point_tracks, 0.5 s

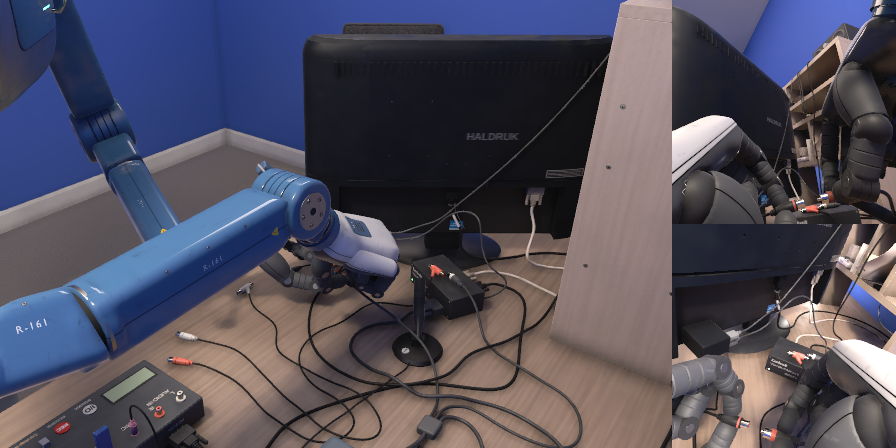R 20 102 1020, -11 69 72, 92 -20 34, 0, tips 25 53 154, 28 77 156, 9 64 89, -15 61 79, -31 59 72. L 5 78 1073, 88 47 11, -47 88 1, 0, tips 26 -55 154, 26 -78 156, 10 -64 89, -15 -61 80, -31 -59 72. Camera 659, 0 -88 -48
0: (356.8, 236.0, 0.934)
1: (341.4, 286.2, 1.016)
2: (352.4, 283.4, 1.023)
3: (0.025, 0.053, 0.154)
4: (0.028, 0.077, 0.156)
5: (0.009, 0.064, 0.089)
6: (-0.015, 0.061, 0.079)
7: (-0.031, 0.059, 0.072)
10: (276.8, 236.1, 1.060)
11: (335.2, 273.1, 1.073)
12: (340.6, 262.9, 1.073)
13: (0.026, -0.055, 0.154)
14: (0.026, -0.078, 0.156)
15: (0.010, -0.064, 0.089)
16: (-0.015, -0.061, 0.080)
17: (-0.031, -0.059, 0.072)

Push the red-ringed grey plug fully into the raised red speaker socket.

0: (355.6, 234.8, 0.937)
1: (340.5, 285.2, 1.019)
2: (351.5, 282.3, 1.026)
3: (0.029, 0.072, 0.144)
4: (0.030, 0.059, 0.146)
5: (0.009, 0.063, 0.090)
7: (-0.030, 0.059, 0.072)
10: (276.8, 236.0, 1.060)
11: (335.2, 273.0, 1.073)
12: (340.6, 262.9, 1.073)
13: (0.029, -0.072, 0.145)
14: (0.031, -0.059, 0.145)
16: (-0.014, -0.060, 0.079)
17: (-0.031, -0.059, 0.073)
